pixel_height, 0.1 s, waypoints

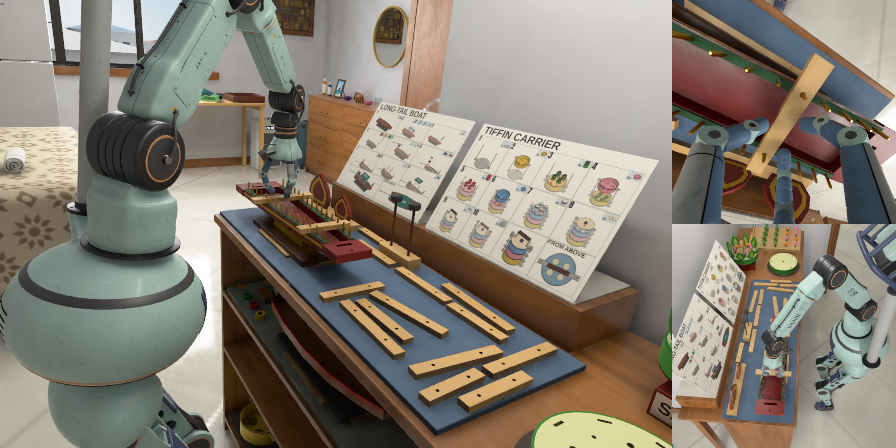R -123 372 1268, -2 100 5, -49 -5 87, 41, tips 0 -28 147, 24 15 147, -25 14 147. Base. Camera 501, 2 34 94, 100 -7 0

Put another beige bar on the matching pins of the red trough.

R298189149498523501501i500500500m501500500 B500500500
